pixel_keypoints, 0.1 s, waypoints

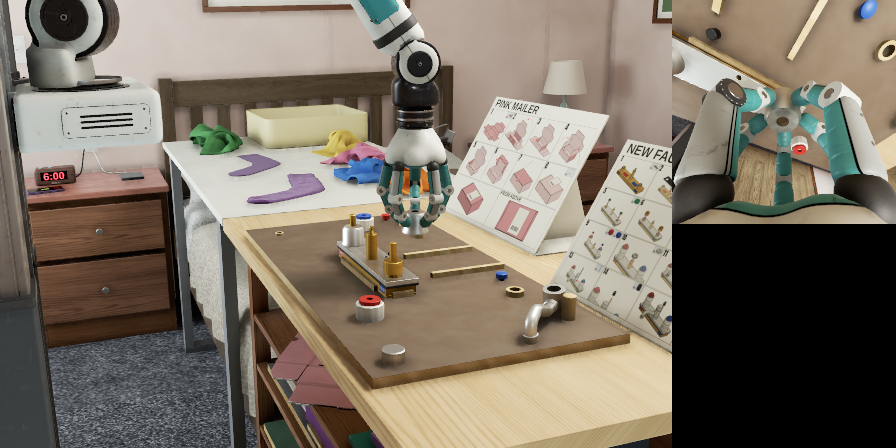R 133 -14 1288, 3 96 26, -9 26 -96, 36, tips 0 -28 146, 25 -8 146, 15 20 147, -15 20 147, -26 -8 146. Base. Camera 457, -2 -97 -26

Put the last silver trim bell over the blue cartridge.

R559377467560482463559491473t500506498i493502497m495493496r506494497l507502497 B500500500
